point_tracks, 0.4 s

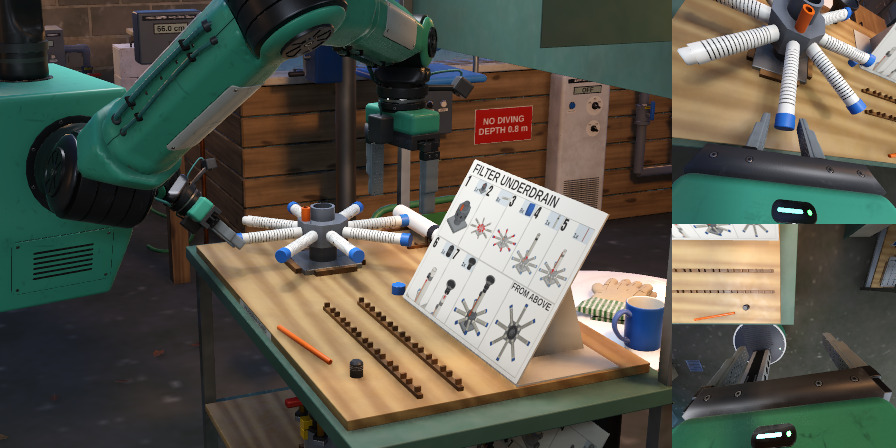R 89 -41 1362, 0 96 28, 53 23 -82, 110. L -208 36 2050, 71 64 29, 33 6 -94, 40. Base. Camera 698, -1 -96 -28
0: (400.9, 106.8, 1.329)
1: (373.1, 183.9, 1.415)
2: (428.2, 203.8, 1.309)
10: (190.5, 203.5, 2.015)
11: (238.0, 241.7, 2.022)
12: (231.0, 239.5, 2.079)
base: (0.000, 0.000, 0.000)

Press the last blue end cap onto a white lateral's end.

0: (400.4, 106.6, 1.328)
1: (372.6, 183.6, 1.415)
2: (427.7, 203.7, 1.309)
10: (182.5, 195.5, 2.008)
11: (230.0, 234.0, 2.015)
12: (222.9, 232.2, 2.071)
